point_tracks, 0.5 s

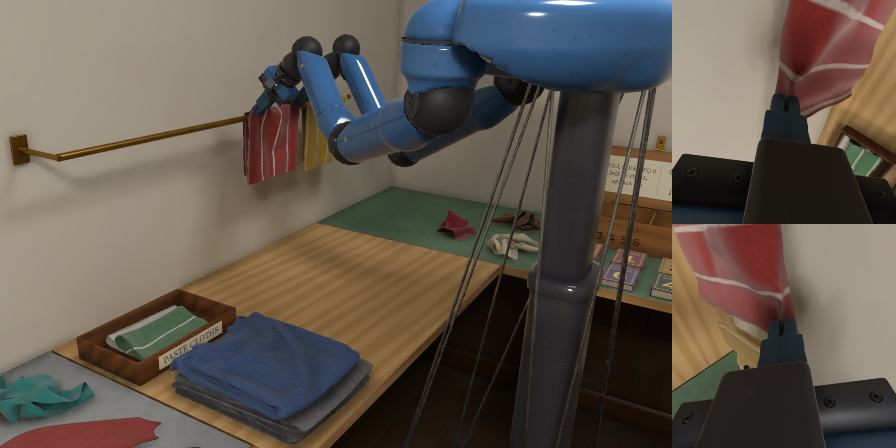R -108 -355 1843, -61 53 59, -58 -81 13, 2. L -207 -308 1699, -61 53 59, 58 80 -12, 2. Base. Camera 769, 2 -94 -33
0: (322.5, 73.3, 1.773)
1: (300.0, 103.9, 1.842)
2: (295.7, 97.9, 1.845)
10: (283.0, 78.6, 1.629)
11: (260.4, 111.6, 1.698)
12: (255.7, 105.1, 1.701)
base: (0.000, 0.000, 0.000)

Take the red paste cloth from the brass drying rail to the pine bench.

0: (322.6, 72.8, 1.771)
1: (300.5, 103.8, 1.841)
2: (295.6, 97.2, 1.844)
10: (283.4, 78.3, 1.628)
11: (260.9, 111.7, 1.697)
12: (255.7, 104.5, 1.700)
